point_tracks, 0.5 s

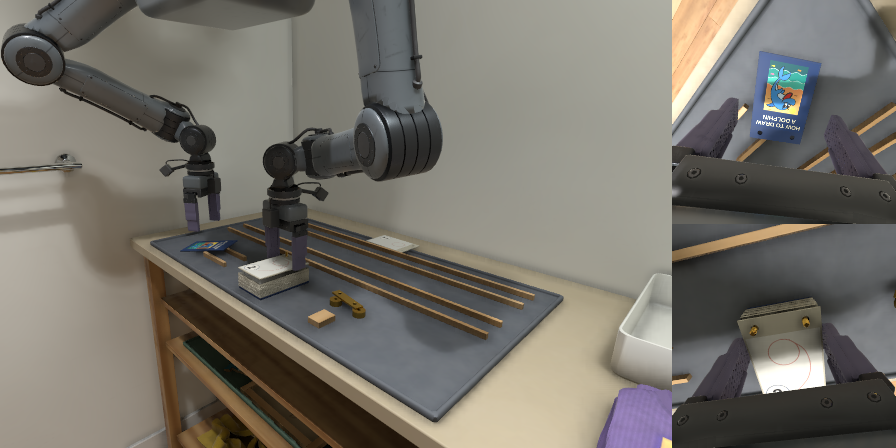R -108 72 861, -2 96 28, 70 21 -69, 79. L -342 -8 1047, -1 96 28, 22 -27 94, 94. Base. Camera 372, 1 -96 -28
0: (283.6, 202.2, 0.827)
1: (271.1, 250.8, 0.895)
2: (299.4, 263.3, 0.827)
10: (200.0, 174.2, 1.014)
11: (214.6, 214.6, 1.101)
12: (191.7, 226.0, 0.994)
base: (0.000, 0.000, 0.000)

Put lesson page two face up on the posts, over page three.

0: (283.7, 206.3, 0.830)
1: (269.1, 253.7, 0.902)
2: (301.9, 268.2, 0.824)
